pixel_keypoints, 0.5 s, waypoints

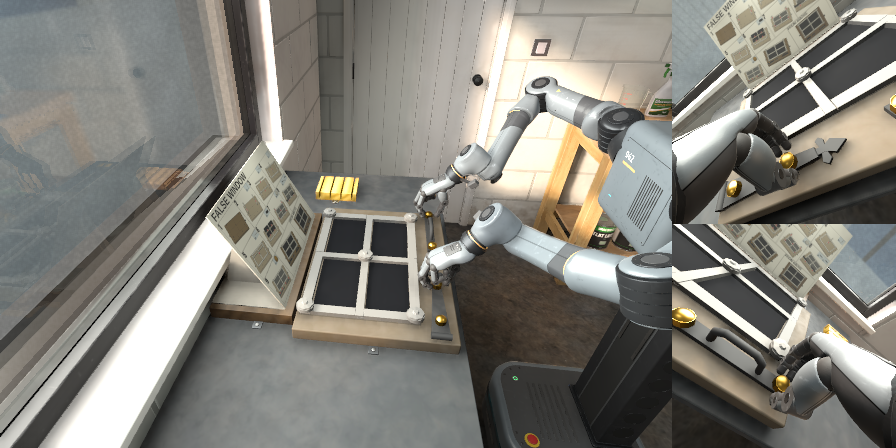R 307 -37 1262, 1 82 57, -99 -8 13, 27, tips 17 25 124, 26 69 125, 6 68 125, -14 43 56. L 262 147 994, 1 82 57, 100 -2 1, 28, tips 17 -25 124, 26 -70 125, 6 -69 125, -13 -42 58. Base. Camera 718, -1 -82 -57

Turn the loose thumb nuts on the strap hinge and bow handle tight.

R597432501599477513586485488t500500500i500500500m500501500r500497510 L607529500606576515594591485t500500500i500500500m500500500r500502509 B500500500
